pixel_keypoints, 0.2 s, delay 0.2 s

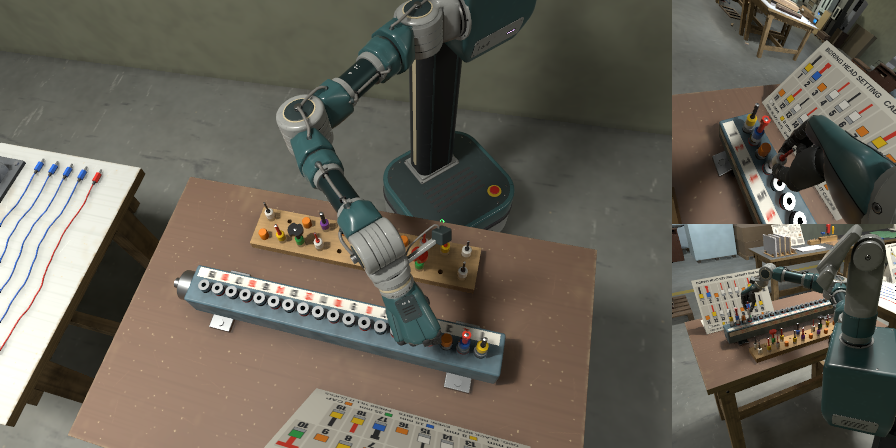R 169 192 947, 29 41 87, 32 81 -49, 6, tips 15 31 124, 16 60 125, 6 45 63, -10 42 56, -22 42 51. Base. Camera 1874, -13 -47 -87

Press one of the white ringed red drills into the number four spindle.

R582634504590651502595666505t503527489i504474488m500500500r499500500l501499501 B500500500
